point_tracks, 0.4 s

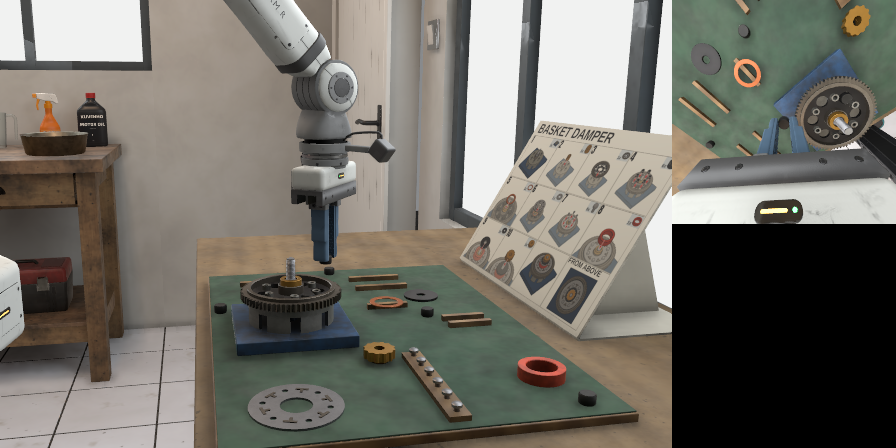R -15 37 946, 0 98 21, -42 19 -89, 15. Base. Camera 1155, 0 -98 -21
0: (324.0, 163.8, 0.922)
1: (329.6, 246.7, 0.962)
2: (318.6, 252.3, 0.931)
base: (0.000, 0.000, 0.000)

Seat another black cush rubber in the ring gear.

0: (296.0, 162.5, 0.897)
1: (301.4, 249.4, 0.928)
2: (291.0, 252.0, 0.913)
